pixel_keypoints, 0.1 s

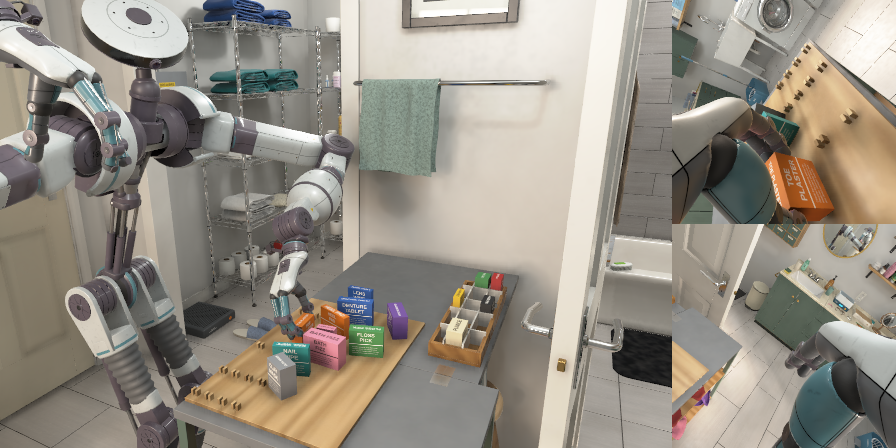R -352 -96 666, 1 95 30, 95 8 -31, 119, tips 21 -14 152, 30 130 154, 6 130 155. L -84 243 1226, 40 91 11, 38 -28 88, 66, tips 22 -15 153, 34 -101 155, 9 -101 154. Base. Camera 1490, -1 -96 -29

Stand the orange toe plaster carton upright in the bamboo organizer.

R223253500 L444559491471617486458635497t501486499i499508500m500508499 B500500500
